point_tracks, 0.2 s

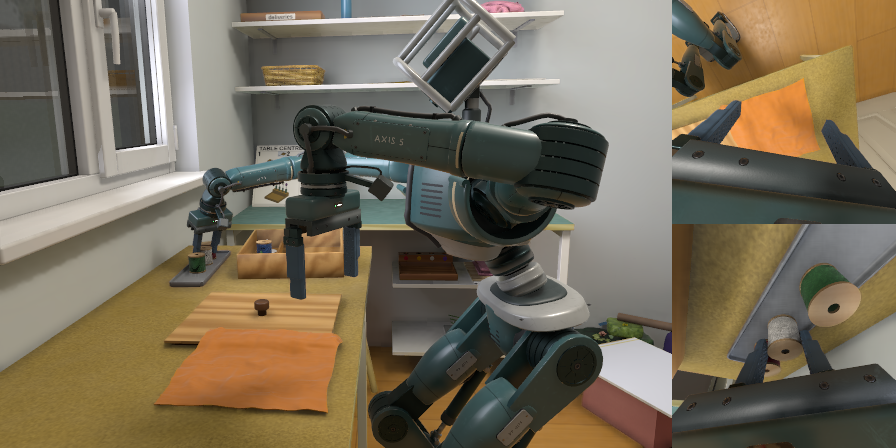R -362 71 1508, -25 86 45, -70 15 -69, 44. L -14 76 770, 2 98 20, -60 17 -78, 110. Base. Camera 410, -2 -98 -20
0: (210.7, 211.1, 1.455)
1: (214.1, 246.7, 1.530)
2: (193.9, 251.0, 1.486)
10: (322.9, 192.9, 0.746)
11: (294.7, 289.4, 0.720)
12: (351.9, 266.4, 0.821)
base: (0.000, 0.000, 0.000)

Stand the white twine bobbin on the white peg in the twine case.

0: (210.7, 211.1, 1.455)
1: (212.3, 247.0, 1.526)
2: (195.8, 250.6, 1.490)
